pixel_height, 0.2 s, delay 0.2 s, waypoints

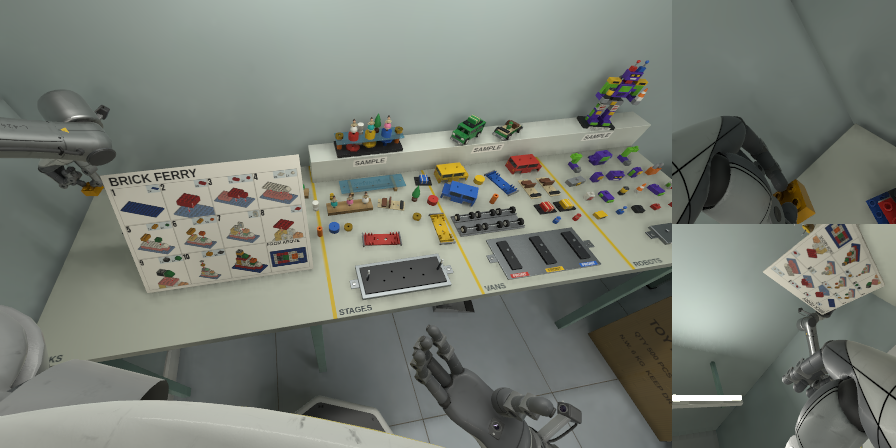R 166 365 73, -25 -95 18, -75 31 58, 104, tips 9 -10 133, 25 112 135, 7 113 135, -11 113 131. L -623 534 528, 1 100 -1, 100 -1 0, 6, tips 17 -36 122, 18 -67 124, 7 -49 67, -11 -46 61. Base. Camera 699, 0 80 61, 100 0 0

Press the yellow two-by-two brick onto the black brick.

R480366334500500500500t500500500i500500500m500500500r500500500 L117166155500501500494t499494498i501507497m500501501r500500501 B500500500
